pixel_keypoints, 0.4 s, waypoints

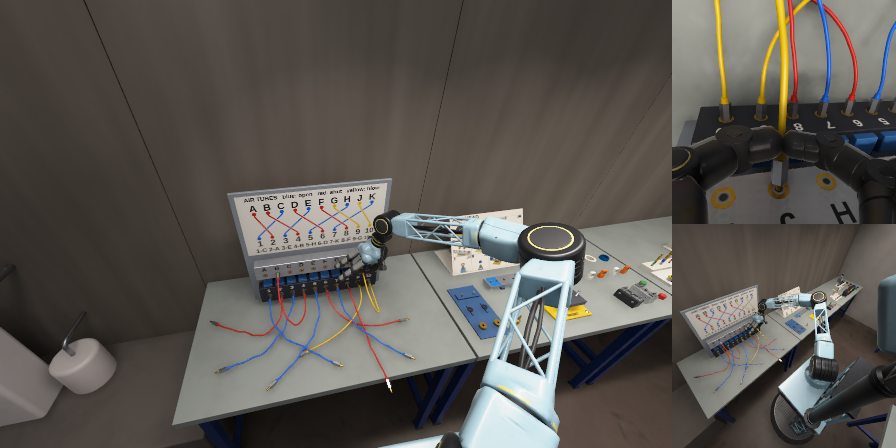R 112 203 1113, -27 74 61, -94 -6 -34, 0, tips 0 -13 160, 30 106 172, 0 8 160, -30 106 172. Base. Head -9 36. Camera 1003, 0 -81 -58

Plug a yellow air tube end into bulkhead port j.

R533537512525565511522565511t500520486i500501499m500474481r500502499 B500500500 E499500
